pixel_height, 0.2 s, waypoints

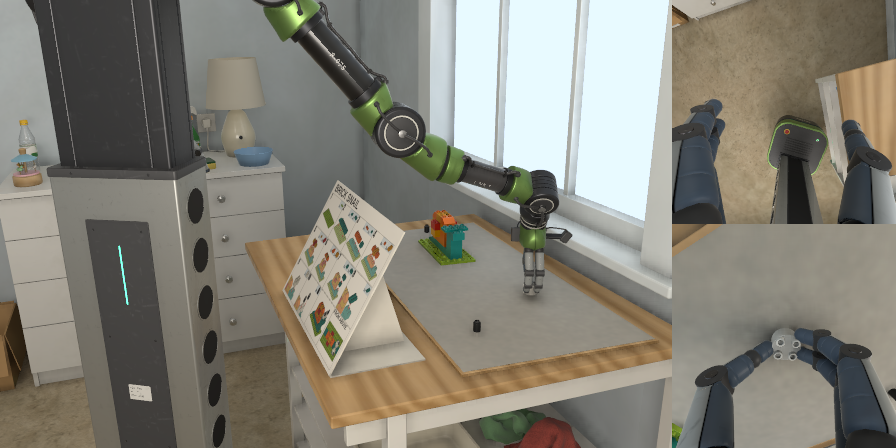R 425 601 1386, -1 100 -10, -11 -10 -99, 21, tips 0 -19 143, 12 20 146, -12 20 146. L -448 378 1764, -5 98 21, 100 6 -6, 126, tips 0 75 145, 12 -74 147, -12 -74 147. Base. Camera 634, -1 30 95, 100 4 0

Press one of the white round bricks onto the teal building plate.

R525274052500498500485t500528486i500475489m500475489 L178166256500500500500 B500500500
